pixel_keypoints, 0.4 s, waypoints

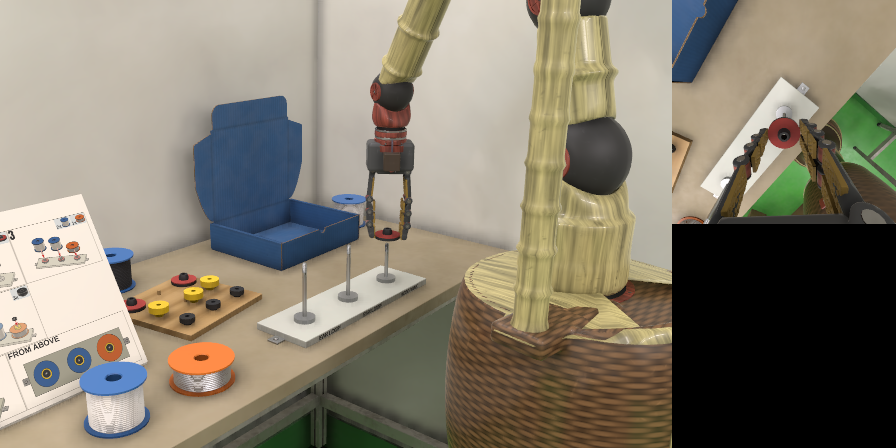R 106 7 1514, -1 96 29, 100 0 3, 50. Base. Camera 596, 1 -95 -30

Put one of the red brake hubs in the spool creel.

R552426507536510508564511507 B500500500
